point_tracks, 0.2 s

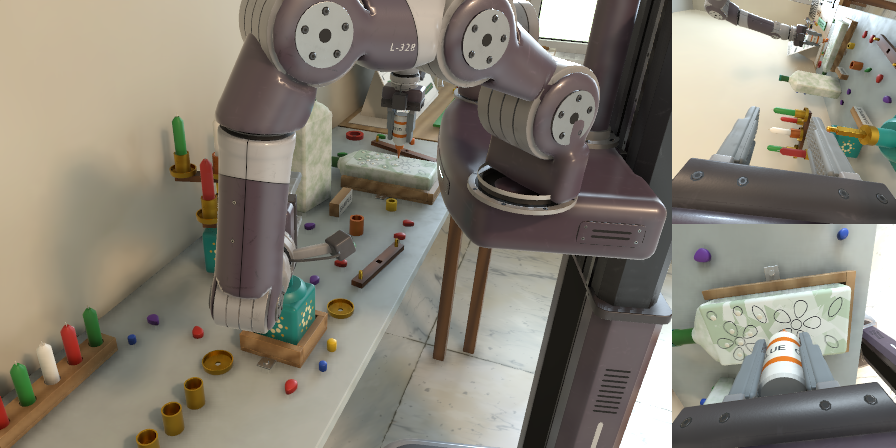R 158 -219 1476, -2 87 49, 94 18 -28, 35. L -62 -31 807, 13 -48 87, -2 87 49, 55. Base. Camera 659, 2 -87 -49
0: (403.0, 86.1, 1.416)
1: (388.4, 132.5, 1.483)
2: (410.3, 135.6, 1.468)
10: (268.8, 245.3, 0.703)
11: (289.2, 224.0, 0.826)
12: (288.3, 174.2, 0.789)
base: (0.000, 0.000, 0.000)

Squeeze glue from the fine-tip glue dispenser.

0: (404.2, 88.8, 1.430)
1: (391.2, 134.8, 1.496)
2: (409.8, 137.5, 1.483)
10: (269.4, 244.6, 0.704)
11: (289.7, 223.4, 0.826)
12: (288.8, 173.6, 0.790)
